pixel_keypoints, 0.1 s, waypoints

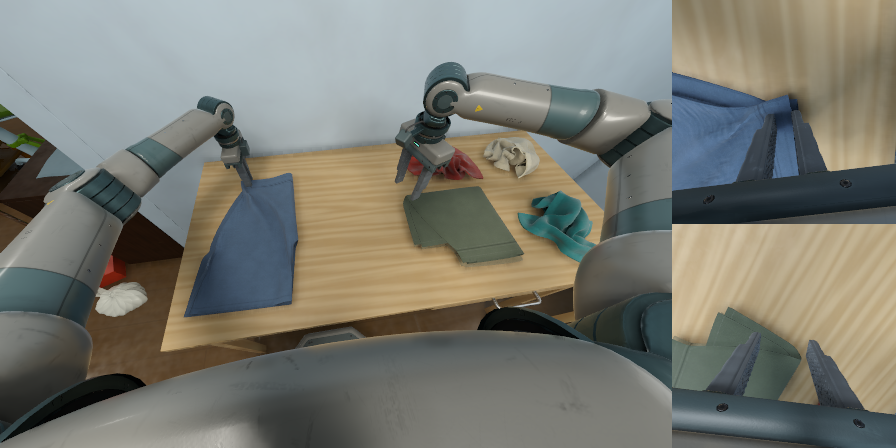R 199 -104 626, 0 54 84, -47 -74 47, 60. L -321 -160 821, 0 54 84, -15 -83 53, 20. Base. Head -9 57. Camera 1436, 0 -54 -84

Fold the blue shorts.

R583392501579458501561429501 L401380462413414473413431461 B501501500 E501499
